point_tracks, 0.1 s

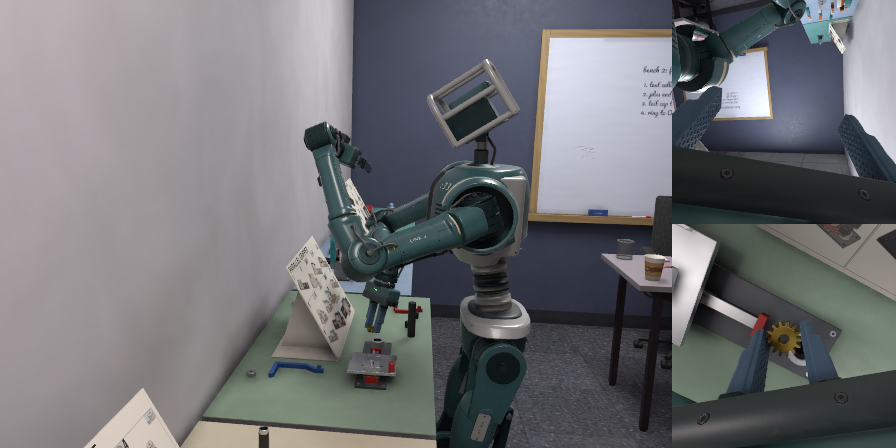R 106 294 1766, -25 97 3, -53 -16 83, 30. L 31 -165 1605, 32 16 93, -85 -38 36, 110. Base. Camera 703, 1 -98 -19
0: (382.5, 285.1, 1.762)
1: (377.0, 328.1, 1.745)
2: (366.9, 322.8, 1.787)
10: (331.9, 147.3, 1.493)
11: (325.8, 151.3, 1.629)
12: (368.6, 168.5, 1.582)
base: (0.000, 0.000, 0.000)

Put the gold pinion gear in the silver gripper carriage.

0: (382.1, 288.1, 1.710)
1: (374.5, 331.1, 1.703)
2: (369.6, 329.0, 1.718)
10: (331.8, 147.4, 1.493)
11: (325.7, 151.3, 1.628)
12: (368.6, 168.5, 1.582)
